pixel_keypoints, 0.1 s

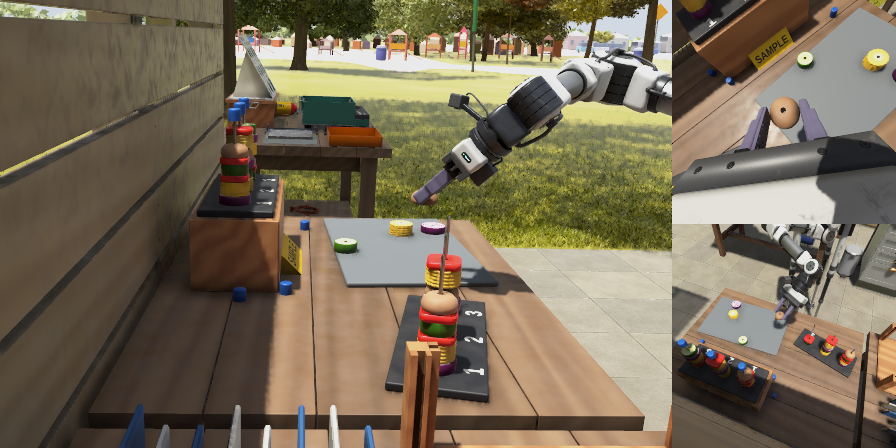R 151 -51 1159, -66 58 48, 43 -23 87, 41. Base. Camera 403, 3 -96 -26

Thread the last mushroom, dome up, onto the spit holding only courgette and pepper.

R658372452595452444601440445 B500500500
